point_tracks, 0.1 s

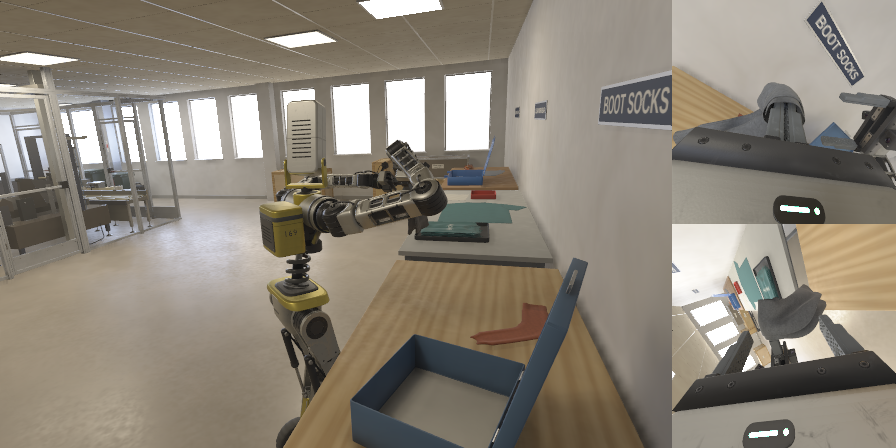R 295 -172 1527, 43 36 83, -23 93 -28, 93. L 306 -176 1655, 88 6 -48, -44 -28 -85, 3. Base. Camera 1513, -6 -97 -24
0: (403.3, 162.8, 1.427)
1: (414.8, 164.8, 1.543)
2: (409.6, 191.4, 1.511)
10: (382.1, 180.1, 1.712)
11: (408.3, 179.4, 1.645)
12: (409.9, 181.5, 1.665)
base: (0.000, 0.000, 0.000)

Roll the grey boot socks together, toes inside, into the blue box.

0: (402.4, 165.2, 1.443)
1: (413.7, 167.1, 1.560)
2: (408.6, 194.0, 1.525)
10: (381.6, 182.2, 1.722)
11: (408.1, 180.7, 1.659)
12: (409.0, 184.3, 1.672)
